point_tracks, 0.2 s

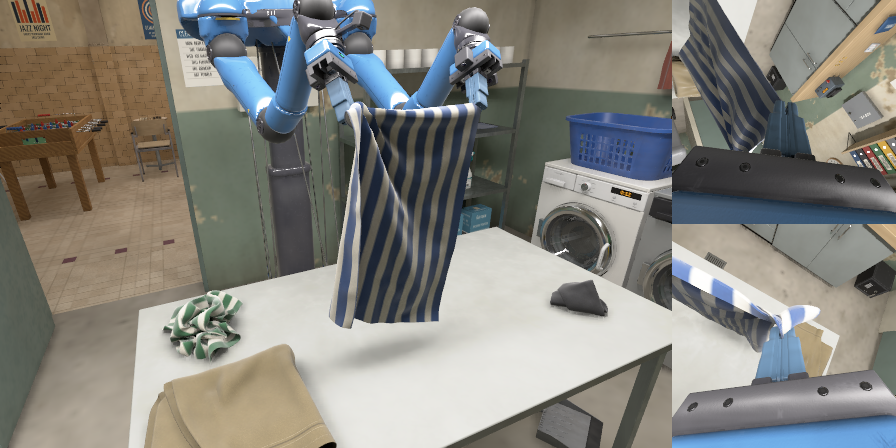R 18 -192 687, 27 94 -21, -51 -5 -86, 3. L 284 -241 779, -8 90 -42, 58 -30 -76, 2. Base. Camera 1476, -3 -92 -39
0: (327.4, 56.0, 0.713)
1: (348.4, 115.6, 0.697)
2: (342.0, 111.9, 0.678)
10: (473.0, 58.8, 0.830)
11: (481.8, 99.4, 0.771)
12: (472.5, 105.2, 0.788)
base: (0.000, 0.000, 0.000)

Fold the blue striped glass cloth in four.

0: (331.6, 62.0, 0.701)
1: (352.5, 123.9, 0.689)
2: (345.2, 121.2, 0.670)
10: (477.5, 64.5, 0.819)
11: (486.2, 107.8, 0.764)
12: (477.6, 113.0, 0.780)
